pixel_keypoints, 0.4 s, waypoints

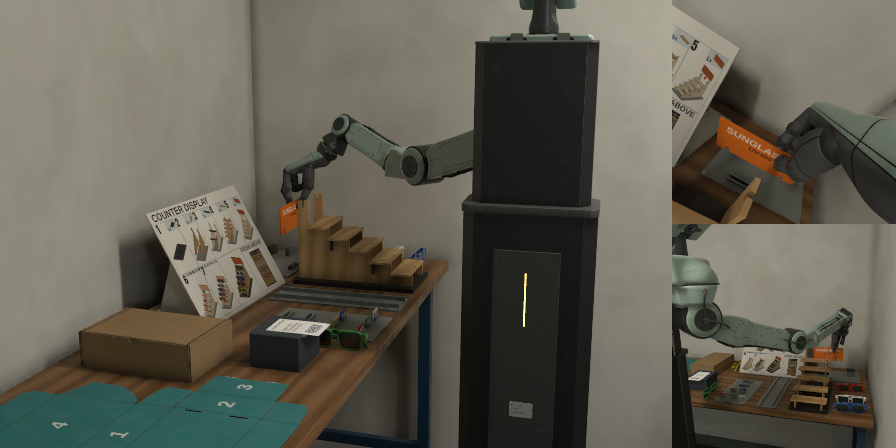R -115 -59 2491, -11 99 11, -94 -13 31, 0, tips 20 47 148, 31 65 150, 9 64 149, -13 50 69. Base. Camera 656, -1 -98 -21

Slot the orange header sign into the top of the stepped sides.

R465361485464424485457423485t503523491i497489496m498488494r500500499 B500500500
